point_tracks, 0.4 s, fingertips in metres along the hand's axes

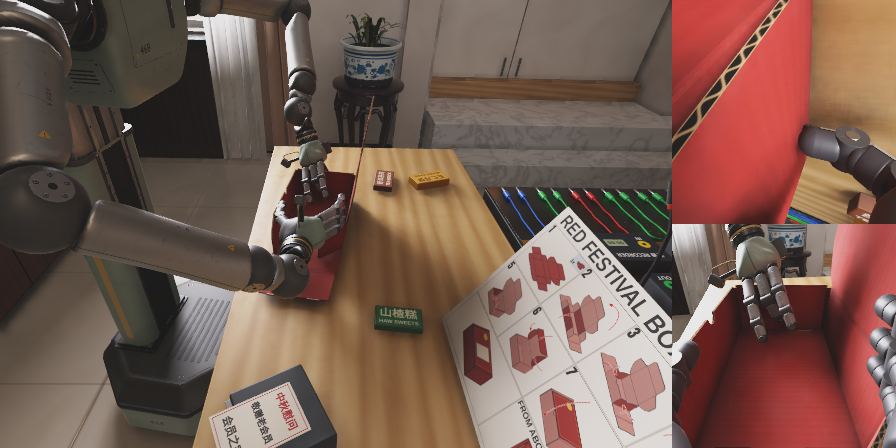R -53 -37 869, 13 -55 82, 99 3 -14, 116, tips 0 -68 145, 23 66 147, 0 66 147, -23 67 147. L -27 -87 1093, 33 94 12, 27 -22 94, 11, tips 0 18 127, 23 -79 144, 0 -11 128, -23 -78 145. Base. Camera 586, 3 -81 -58
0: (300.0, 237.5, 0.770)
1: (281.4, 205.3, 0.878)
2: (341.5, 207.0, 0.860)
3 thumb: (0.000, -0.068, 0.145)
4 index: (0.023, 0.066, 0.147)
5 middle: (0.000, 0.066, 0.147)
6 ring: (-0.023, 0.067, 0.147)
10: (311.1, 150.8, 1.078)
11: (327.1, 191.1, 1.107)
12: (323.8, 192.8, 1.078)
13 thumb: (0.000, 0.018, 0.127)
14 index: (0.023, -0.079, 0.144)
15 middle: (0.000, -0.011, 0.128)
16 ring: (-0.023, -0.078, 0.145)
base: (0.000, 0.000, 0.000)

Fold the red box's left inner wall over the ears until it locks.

0: (299.9, 238.9, 0.772)
1: (281.3, 206.3, 0.880)
2: (341.3, 208.8, 0.862)
3 thumb: (0.000, -0.069, 0.145)
5 middle: (0.000, 0.067, 0.147)
10: (311.1, 158.1, 1.097)
11: (326.5, 198.1, 1.114)
12: (324.1, 198.9, 1.095)
13 thumb: (0.000, 0.000, 0.118)
14 index: (0.023, -0.078, 0.144)
15 middle: (0.000, 0.010, 0.112)
